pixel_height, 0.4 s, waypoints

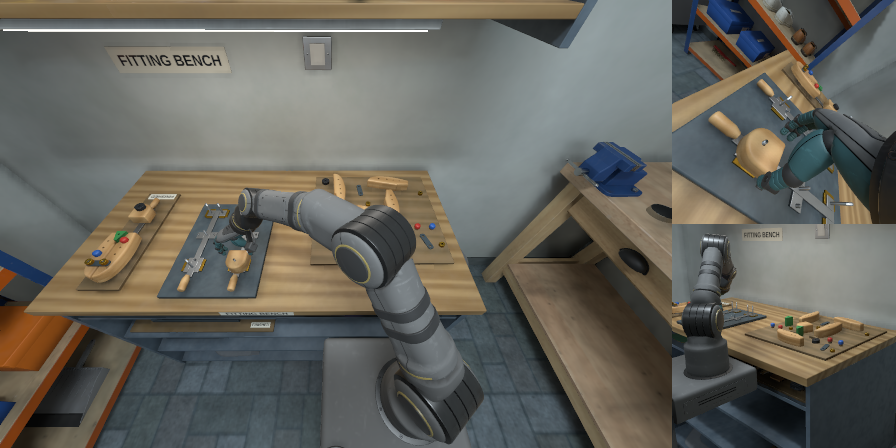R -279 547 367, 0 100 2, -100 0 6, 63, tips 13 1 104, 18 76 105, 3 77 105. Base. Head 0 49. Camera 622, 0 76 65, 100 0 0

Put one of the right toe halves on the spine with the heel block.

R287220094496555507501t500500500i500500500m500500500 B500500500
